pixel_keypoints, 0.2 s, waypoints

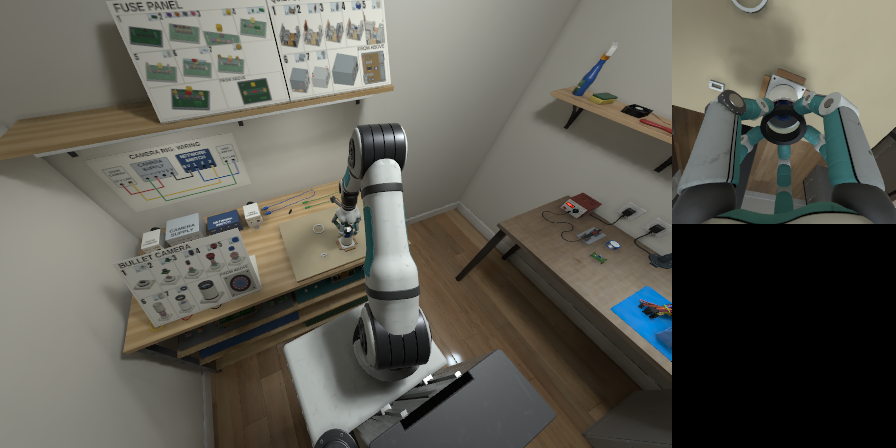R 52 21 1041, 0 63 78, 98 15 -12, 49, tips 0 -33 146, 31 -10 146, 19 26 146, -19 27 146, -32 -10 146. Base. Camera 952, 0 -63 -77

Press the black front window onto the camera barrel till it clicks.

R511480498505504497516508499t500513495i482506492m489484492r510486492l519506492 B500500500
